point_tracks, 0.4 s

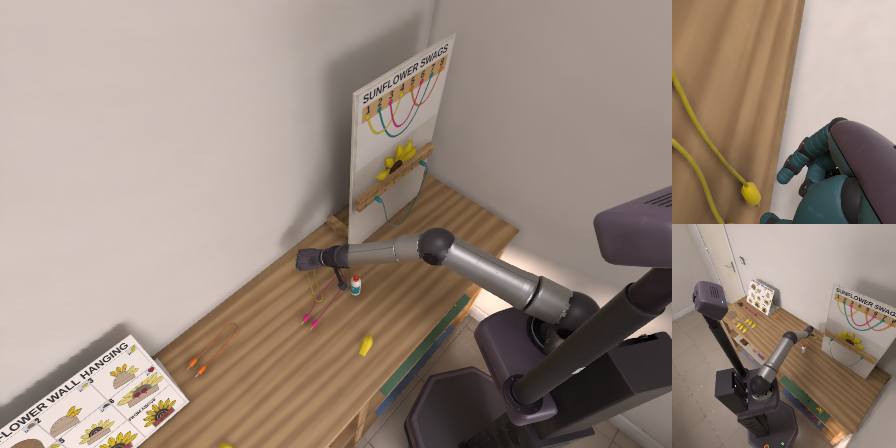R -110 136 1473, -18 -4 98, -96 23 -17, 16, tips 15 25 124, 16 69 125, 7 43 74, -10 41 66, -22 39 59. Base. Camera 2096, -1 -62 -79
0: (309.2, 264.6, 1.356)
1: (310.0, 258.7, 1.476)
2: (300.6, 261.1, 1.470)
3: (0.015, 0.025, 0.124)
4: (0.016, 0.069, 0.125)
5: (0.007, 0.043, 0.074)
6: (-0.010, 0.041, 0.066)
7: (-0.022, 0.039, 0.059)
base: (0.000, 0.000, 0.000)

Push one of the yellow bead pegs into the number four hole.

0: (309.4, 265.3, 1.363)
1: (310.0, 259.4, 1.484)
2: (300.8, 261.7, 1.478)
4: (0.015, 0.068, 0.125)
5: (0.007, 0.043, 0.073)
7: (-0.021, 0.040, 0.059)
base: (0.000, 0.000, 0.001)
